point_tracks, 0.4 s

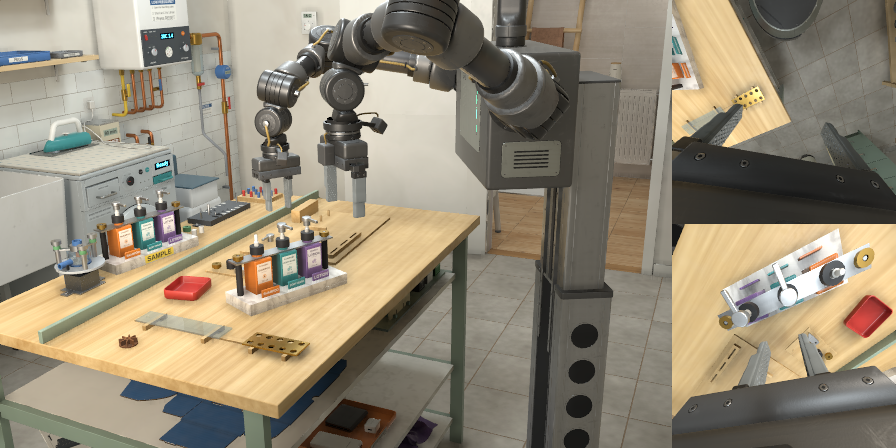R -142 -49 1819, 3 95 30, -88 17 -45, 41. L 16 -40 1358, 3 95 30, 41 27 -87, 110. Base. Camera 709, -3 -95 -30
0: (274.7, 155.8, 1.783)
1: (288.7, 201.4, 1.833)
2: (266.3, 205.3, 1.806)
10: (342.1, 137.3, 1.322)
11: (359.2, 210.3, 1.301)
12: (329.6, 193.4, 1.415)
base: (0.000, 0.000, 0.000)

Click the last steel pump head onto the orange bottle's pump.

0: (271.0, 164.9, 1.911)
1: (285.2, 208.4, 1.950)
2: (262.3, 210.0, 1.944)
10: (341.6, 137.3, 1.323)
11: (358.8, 210.2, 1.302)
12: (329.2, 193.4, 1.416)
